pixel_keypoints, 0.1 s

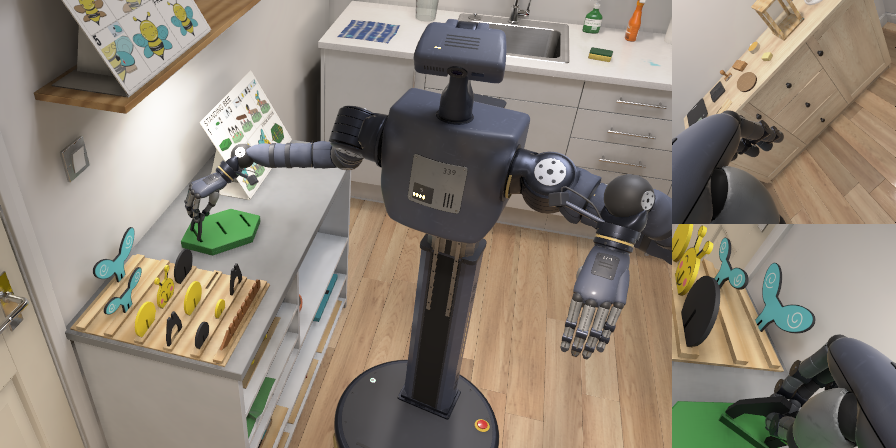R -403 -20 1901, -31 86 41, -74 5 -67, 2, tips 15 38 124, 21 55 125, 4 54 125, -13 52 122, -27 50 110. L 399 164 1071, -2 80 60, 46 -52 71, 96, tips 15 12 123, 21 -106 124, 4 -106 125, -13 -107 122, -28 -104 102. Base. Camera 1223, 2 -80 -60

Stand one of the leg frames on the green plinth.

R374436502365488500362489503t499512496i499493497m500498499r500498499l500500500 L756564500 B500500500
